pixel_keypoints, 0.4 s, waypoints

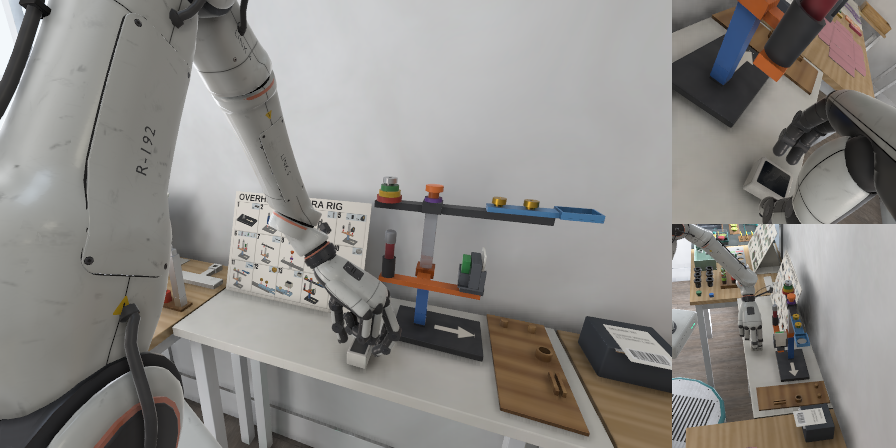R 52 242 633, -1 95 31, 93 12 -34, 55, tips 21 28 177, 34 104 178, 9 105 178, -14 57 93, -30 56 85. Camera 481, 1 -95 -31

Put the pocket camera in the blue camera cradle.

R524605509508674507539686511t500500500m500500500r500500500l501500499
